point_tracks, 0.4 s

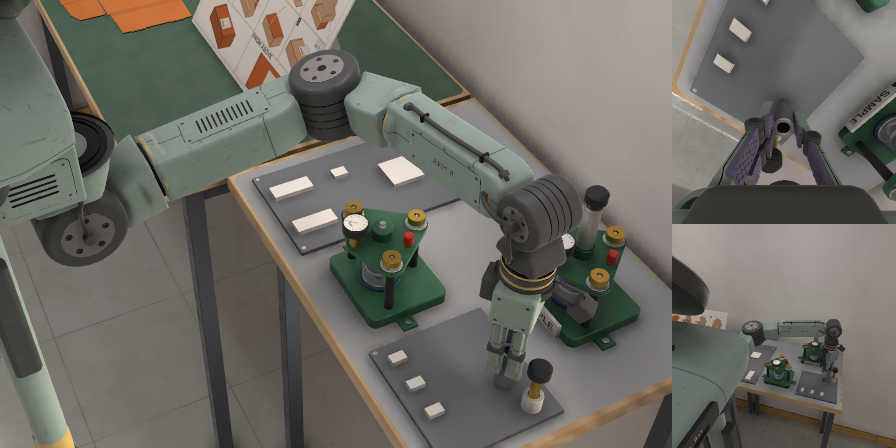R 218 164 1194, -1 72 69, 44 -62 65, 23. Base. Camera 1005, 1 -72 -69
0: (521.6, 289.3, 1.111)
1: (502.4, 365.3, 1.181)
2: (513.3, 341.3, 1.208)
base: (0.000, 0.000, 0.000)

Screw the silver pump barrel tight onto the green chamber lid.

0: (522.0, 282.4, 1.104)
1: (503.5, 357.4, 1.176)
2: (512.8, 336.9, 1.199)
